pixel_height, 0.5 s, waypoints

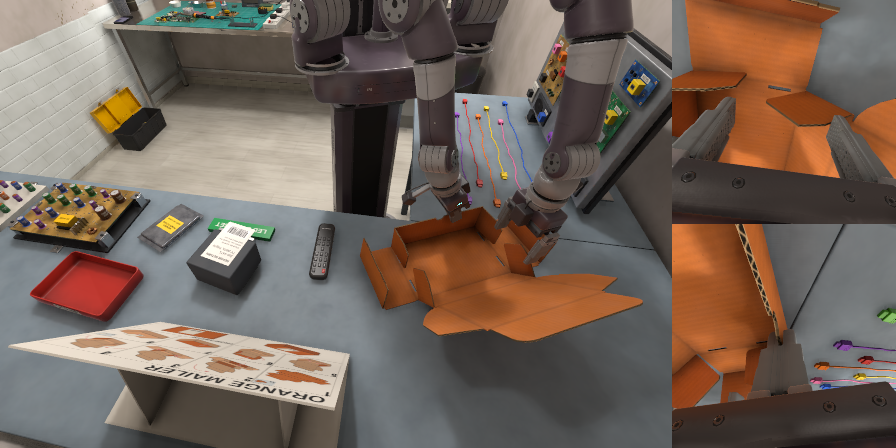R 292 588 547, 41 90 11, -28 1 96, 2. L 400 564 445, 0 100 0, 28 0 -96, 94. Base. Camera 659, -1 75 66, 100 2 0

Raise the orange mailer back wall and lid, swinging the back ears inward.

R453215067500501500498 L503227086506500501500 B500500500
